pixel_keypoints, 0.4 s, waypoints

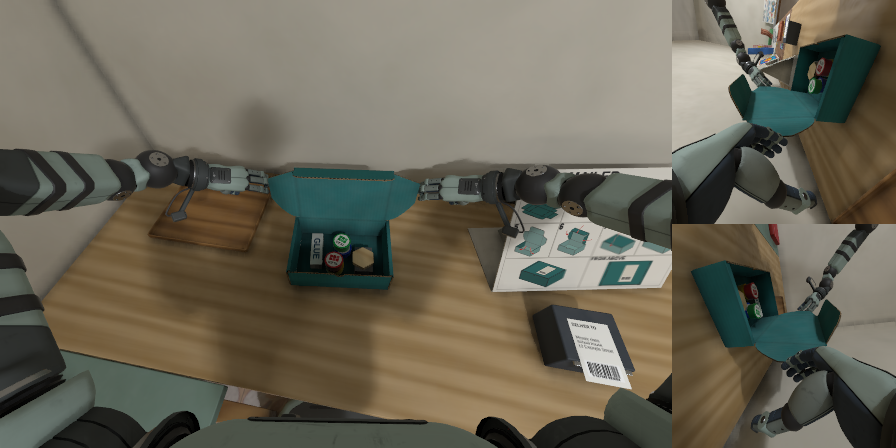R 241 -59 650, -14 8 99, -98 -16 -12, 66, tips 12 0 105, 17 79 105, 3 78 105, -10 79 102. L -206 -81 665, 19 10 98, -98 8 19, 65, tips 12 0 104, 18 -79 106, 3 -78 106, -10 -79 102. Base. Head 1 54. Camera 647, 0 -59 -81

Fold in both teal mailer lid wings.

R629458470614477477578466473t500499500i500500500m501502500r500500500 L387441471400462478436455474t500499500i500499500m501497499r499500500 B500500500
